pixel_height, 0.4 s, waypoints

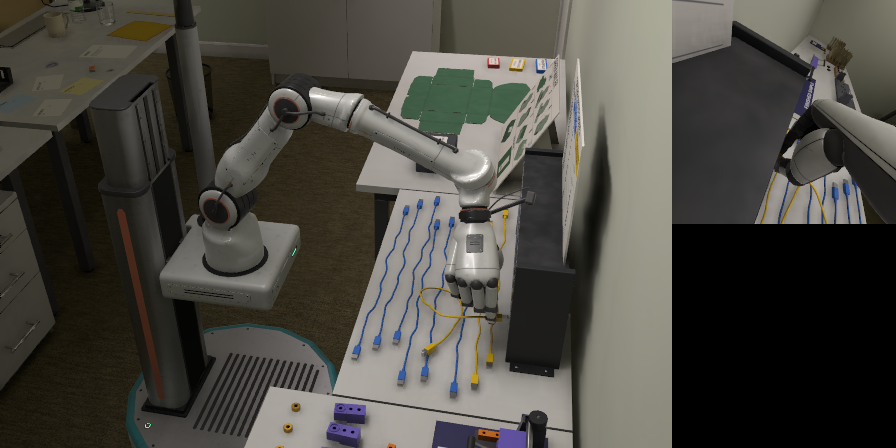R 291 1050 1242, 17 99 -4, -23 0 -97, 0, tips 22 52 175, 23 81 177, 10 65 89, -14 61 80, -31 60 72. Base. Camera 1144, -2 55 83, 100 3 0

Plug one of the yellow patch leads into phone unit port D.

R493311094500500500500t502516495i502485495m500500500r500500500l501499500
